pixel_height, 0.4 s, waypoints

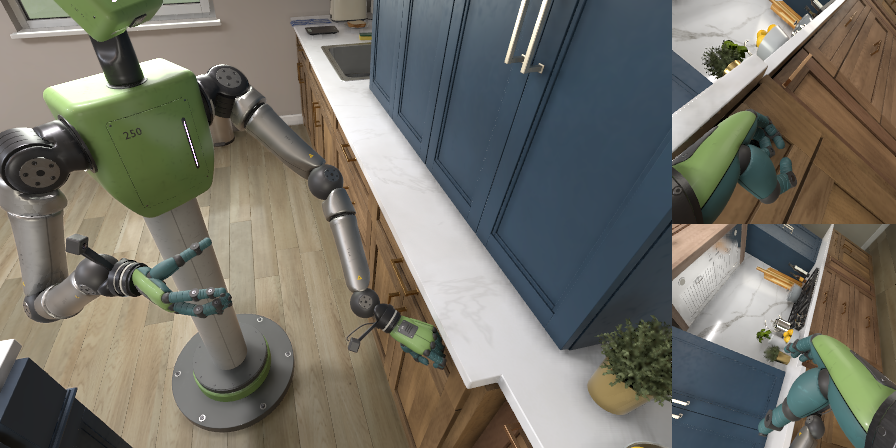R -216 465 411, 90 -17 40, 42 11 -90, 96, tips 15 -12 123, 21 106 124, 4 106 125, -13 107 122, -28 104 102. L 225 842 427, 55 81 -21, -62 56 55, 6, tips 18 -32 106, 18 -62 108, 6 -44 74, -10 -40 66, -21 -39 60. Camera 866, -1 67 75, 100 1 0

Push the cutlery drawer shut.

R211267401 L433364024500500500501t500501500i500499500m500500499r500500500l501499500
